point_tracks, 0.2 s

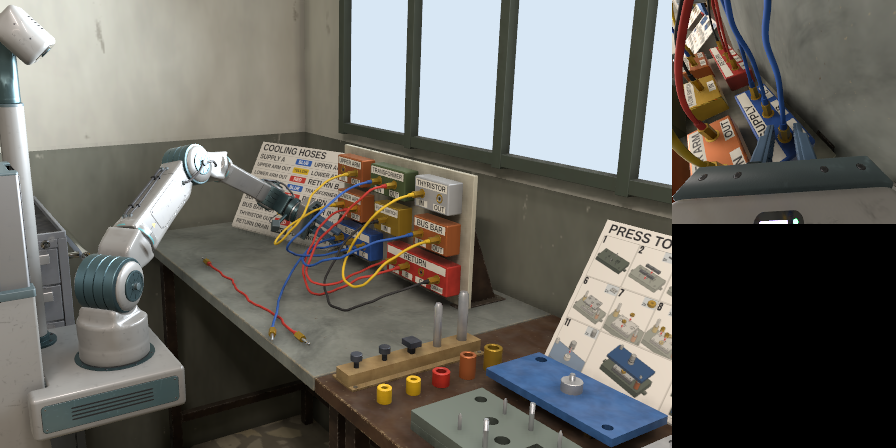R -4 33 2002, 83 51 -23, -27 73 63, 26. Base. Camera 611, 0 -97 -25
0: (298.5, 212.9, 2.030)
1: (335.9, 228.9, 1.988)
2: (331.5, 240.7, 2.017)
base: (0.000, 0.000, 0.000)

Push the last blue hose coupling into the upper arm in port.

0: (288.5, 209.3, 2.030)
1: (325.8, 225.2, 1.987)
2: (321.5, 237.0, 2.016)
